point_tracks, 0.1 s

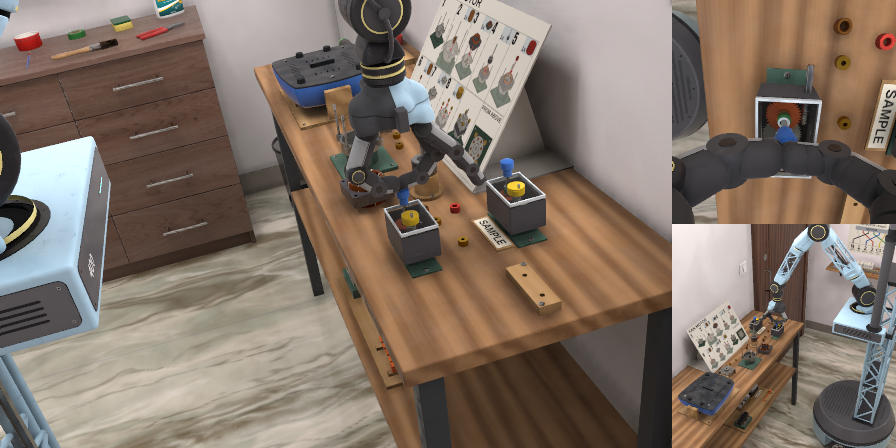R 98 -51 1042, 18 84 52, 95 -28 12, 0, tips 0 -12 153, 30 112 167, 0 6 154, -30 111 168. Camera 615, -16 -84 -51
0: (389.3, 115.4, 0.980)
1: (393.9, 190.7, 1.041)
2: (406.5, 187.1, 1.043)
3: (0.000, -0.012, 0.153)
4: (0.030, 0.112, 0.167)
5: (0.000, 0.006, 0.154)
6: (-0.030, 0.111, 0.168)

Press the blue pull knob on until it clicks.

0: (381.8, 89.6, 0.957)
1: (374.1, 171.8, 1.015)
2: (412.2, 161.2, 1.023)
3: (0.000, -0.033, 0.157)
4: (0.030, 0.125, 0.157)
5: (0.000, 0.033, 0.160)
6: (-0.030, 0.124, 0.159)
